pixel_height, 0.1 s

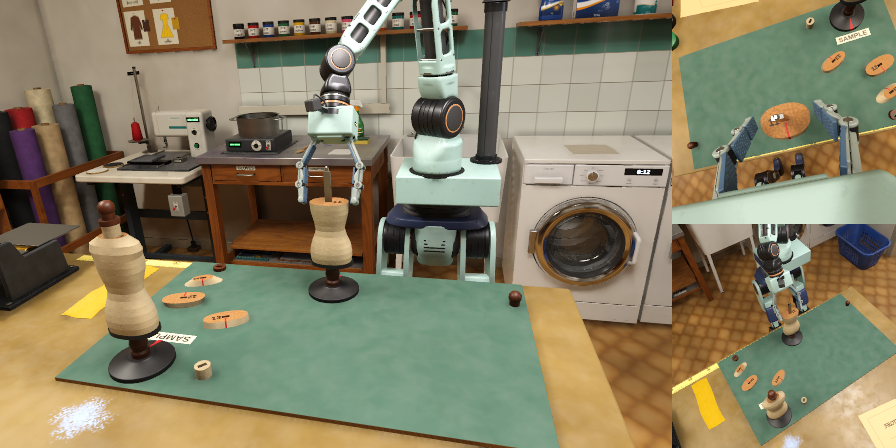R -30 291 915, -11 89 -45, -97 1 25, 97. Base. Camera 517, -2 36 93, 100 5 0

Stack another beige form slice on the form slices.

R329188236500500500500 B500500500
